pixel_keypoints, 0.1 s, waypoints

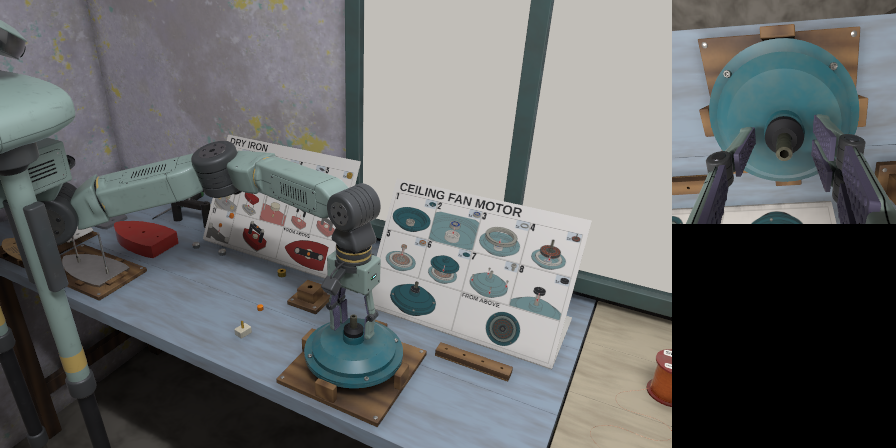R 34 188 1084, 1 88 47, -82 -26 51, 56. Base. Camera 1569, -2 -88 -47

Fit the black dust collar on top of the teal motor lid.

R517564499534654498500634498 B500500500
